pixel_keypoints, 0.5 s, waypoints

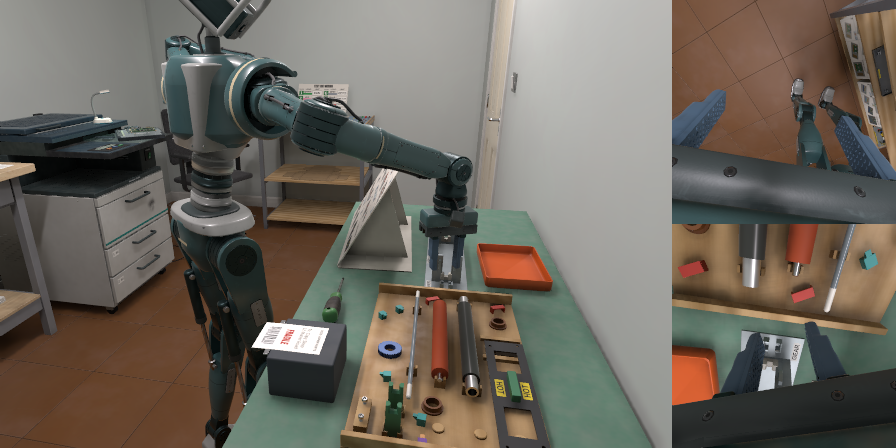R 236 84 1009, 1 93 36, -99 7 -16, 42. L -249 -359 1708, 1 94 35, 62 27 -73, 110. Base. Camera 532, -1 -94 -35

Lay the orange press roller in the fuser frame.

R608523415619607407589603428 L430303500 B500500500
